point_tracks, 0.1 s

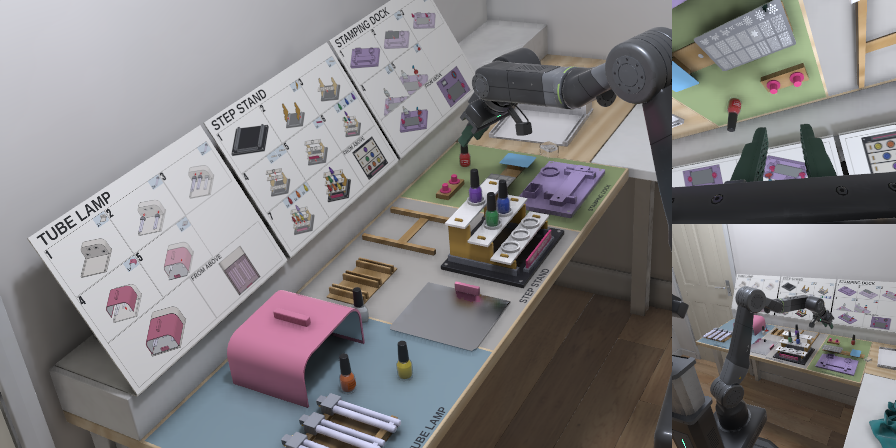R 286 -185 2056, -28 50 82, -76 41 -51, 32. Base. Camera 1063, -12 -86 -50
0: (493.6, 101.9, 1.958)
1: (478.4, 131.4, 2.069)
2: (461.5, 140.1, 2.043)
base: (0.000, 0.000, 0.000)

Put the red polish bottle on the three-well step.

0: (489.2, 100.0, 2.007)
1: (477.0, 127.7, 2.120)
2: (459.2, 135.8, 2.097)
